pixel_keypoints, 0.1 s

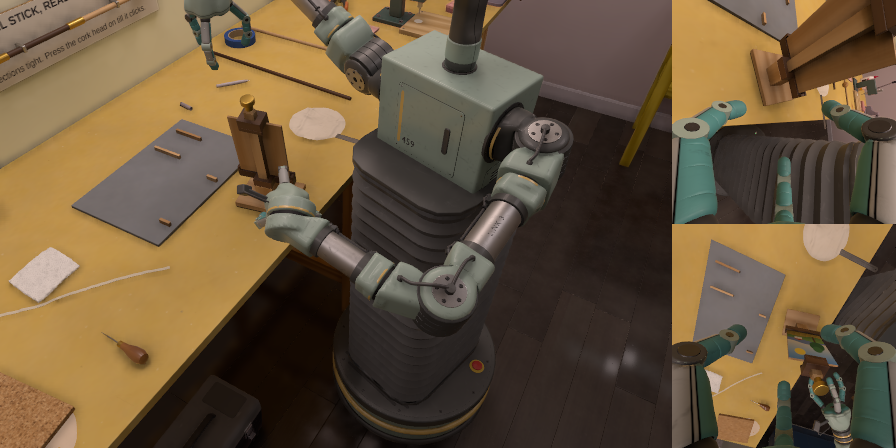R -246 -374 1124, 5 60 80, 82 44 -38, 93, tips 0 -55 146, 47 27 146, -47 27 147. L -105 -49 1117, -12 -18 98, -9 -98 -19, 94, tips 0 55 146, 48 -28 146, -48 -27 147. Base. Camera 921, 0 -70 -71

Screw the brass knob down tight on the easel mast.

done
